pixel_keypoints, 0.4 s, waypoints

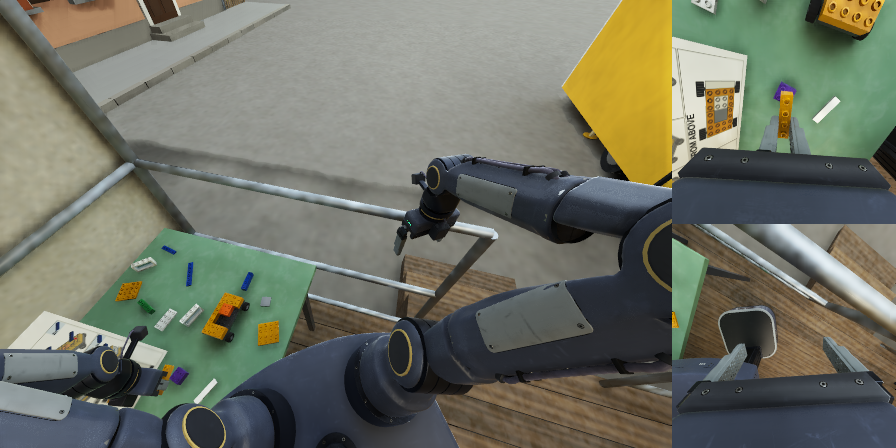R 212 49 611, 0 62 78, 94 -27 21, 110. L -444 402 596, 0 62 78, 100 6 -5, 15. Base. Camera 804, 0 -62 -78

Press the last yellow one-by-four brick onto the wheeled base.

R596481501559538500602516500 L344634630369656610363653612 B500500500
